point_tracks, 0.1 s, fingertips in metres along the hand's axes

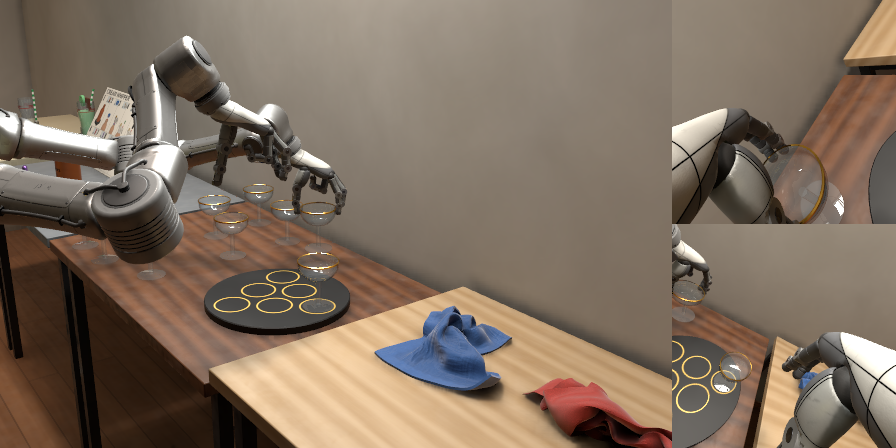R -159 -90 1385, 0 95 32, 93 -12 36, 104, tips 9 -10 133, 26 112 135, 6 113 135, -11 43 71. L -45 -37 1814, 0 95 32, -99 4 -12, 78, tips 11 -5 134, 26 -100 136, 7 -99 135, -11 -46 61. Base. Camera 696, 0 -95 -32
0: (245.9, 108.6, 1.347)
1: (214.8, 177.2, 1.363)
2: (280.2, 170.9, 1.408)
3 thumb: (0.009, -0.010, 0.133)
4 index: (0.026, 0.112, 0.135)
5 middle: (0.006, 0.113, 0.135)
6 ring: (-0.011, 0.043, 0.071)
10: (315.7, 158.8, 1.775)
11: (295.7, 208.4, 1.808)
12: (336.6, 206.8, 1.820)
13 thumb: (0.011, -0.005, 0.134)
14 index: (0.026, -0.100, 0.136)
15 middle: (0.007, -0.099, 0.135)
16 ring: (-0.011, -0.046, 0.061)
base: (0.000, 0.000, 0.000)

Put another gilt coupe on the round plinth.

0: (245.9, 108.7, 1.347)
1: (214.9, 177.3, 1.363)
2: (280.3, 170.9, 1.407)
5 middle: (0.007, 0.113, 0.135)
10: (310.6, 164.3, 1.720)
11: (293.2, 214.8, 1.756)
12: (329.2, 214.1, 1.762)
13 thumb: (0.010, -0.022, 0.134)
14 index: (0.025, -0.090, 0.136)
15 middle: (0.007, -0.091, 0.134)
16 ring: (-0.011, -0.047, 0.060)
